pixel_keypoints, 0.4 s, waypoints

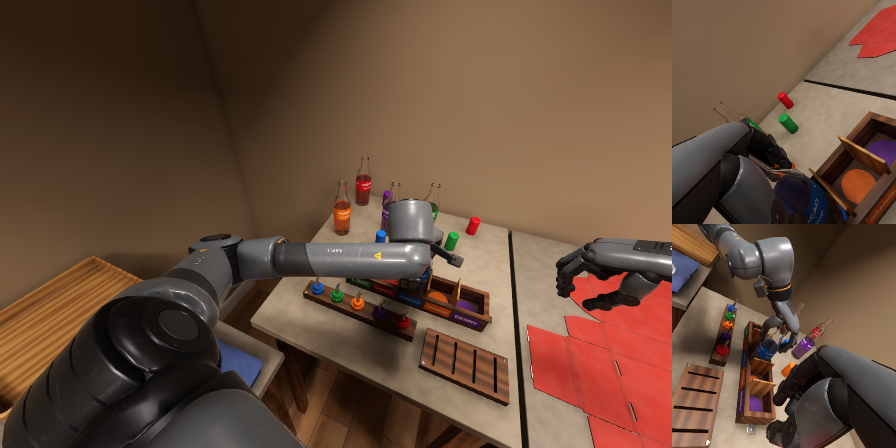R 395 115 420, -4 74 67, -61 -56 57, 16, tips 17 31 124, 25 64 125, 6 63 125, -13 40 67. L 207 89 625, 2 73 68, -61 55 -57, 48, tips 17 -14 124, 26 -78 125, 6 -79 125, -14 -43 57. Base. Head 38 40. Camera 601, 0 -77 -64

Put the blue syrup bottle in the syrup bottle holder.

R803529499756618496727592502t500500500i500499500r500500500 L596499499577569496591540503t500502500i500497500m500497500r500501500 B500500500
